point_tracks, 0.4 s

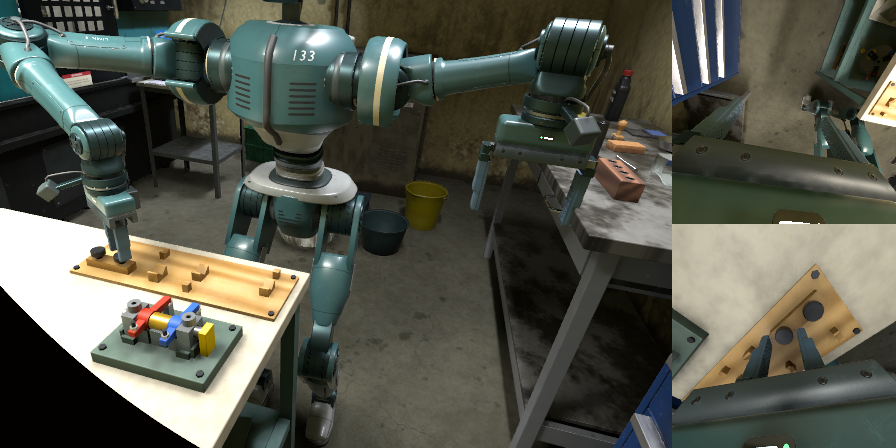R -403 46 773, -7 88 47, -70 -38 61, 36. L 260 -23 585, -7 88 47, -96 -18 19, 110. Base. Camera 488, 7 -88 -47
0: (106.8, 188.7, 0.716)
1: (124.7, 254.3, 0.756)
2: (113.1, 241.7, 0.790)
10: (545.7, 121.9, 0.528)
11: (471.8, 198.7, 0.597)
12: (568.8, 214.8, 0.572)
base: (0.000, 0.000, 0.000)

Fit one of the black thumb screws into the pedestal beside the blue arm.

0: (107.4, 194.2, 0.721)
1: (122.6, 256.2, 0.768)
2: (116.1, 248.9, 0.787)
10: (545.7, 122.3, 0.528)
11: (471.8, 199.0, 0.597)
12: (568.7, 215.1, 0.572)
